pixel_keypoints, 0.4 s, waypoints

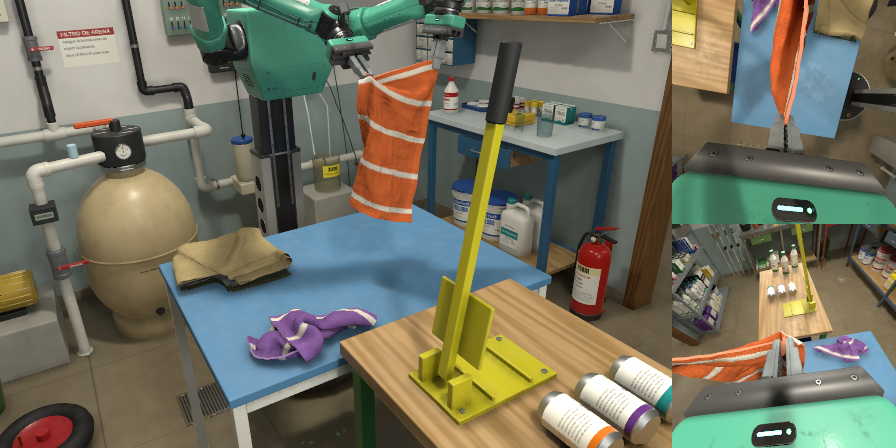R 74 -368 1328, 42 78 -46, -88 24 -41, 7. L 258 -417 1404, -18 94 28, -48 -33 81, 3. Base. Camera 1586, -5 -91 -41

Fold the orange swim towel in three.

R508232500532276499525278501 L608189500595260498599262502 B500500500
